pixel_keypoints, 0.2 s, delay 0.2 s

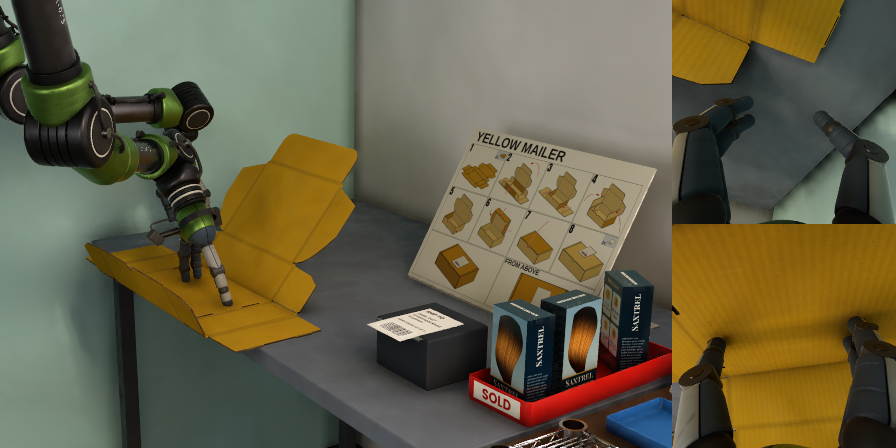R -223 107 1800, 14 92 36, -52 -25 82, 126, tips 0 -76 145, 12 75 146, -12 74 146. L -305 -17 2092, 13 96 26, -76 -7 65, 65, tips 0 42 146, 12 -41 146, -12 -40 146. Base. Camera 1398, 0 -96 -27

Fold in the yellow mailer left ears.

R359506501389618501357585498t500512504i500468507m500500500 L344418498346502498372503499t500499500i500500500m500500500 B500500500
